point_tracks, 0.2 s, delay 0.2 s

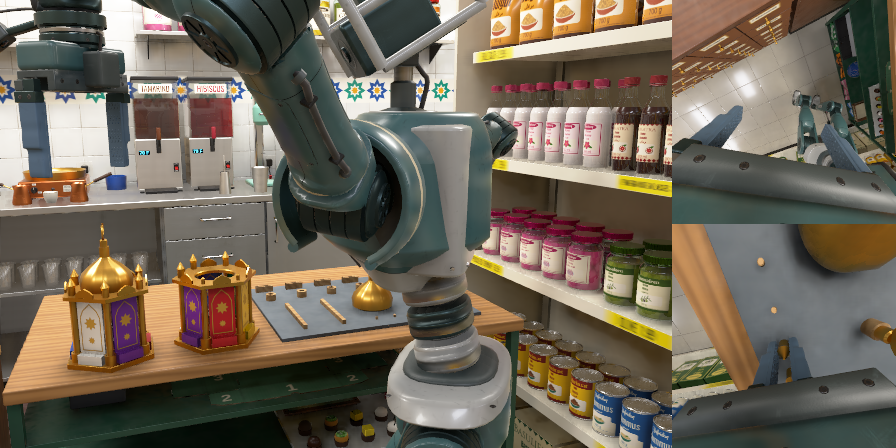R 244 213 1582, 1 98 18, -33 -17 93, 16. L -275 -69 657, 1 98 19, 31 -18 93, 110. Base. Camera 538, -1 -98 -19
0: (429.2, 260.0, 1.560)
1: (431.4, 306.5, 1.566)
2: (424.9, 302.5, 1.599)
10: (72.2, 45.4, 0.635)
11: (120.7, 155.2, 0.718)
12: (35.8, 165.3, 0.597)
base: (0.000, 0.000, 0.000)

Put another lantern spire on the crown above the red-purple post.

0: (426.3, 248.5, 1.551)
1: (427.1, 294.5, 1.564)
2: (423.5, 292.3, 1.582)
